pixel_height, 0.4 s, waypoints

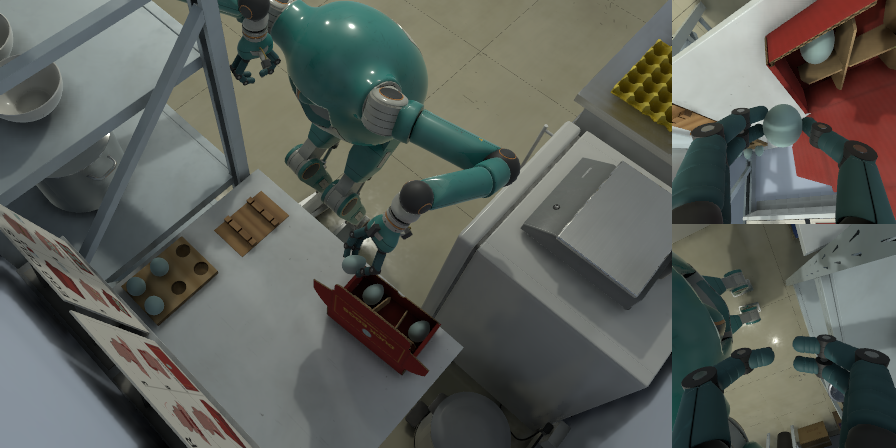R -167 1176 1018, -6 100 -5, -88 -8 -47, 18, tips 0 -18 130, 12 16 130, -12 17 130. L 92 1248 528, -50 81 -31, 34 -15 -93, 36, tips 0 27 145, 12 -25 146, -12 -28 147. Base. Camera 1376, 3 89 45, 100 -4 0

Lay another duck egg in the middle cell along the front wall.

R255077199500500500501t500500500i500500500m500500500 L392285126523445514485t500490497i500508498m500509498 B500500500
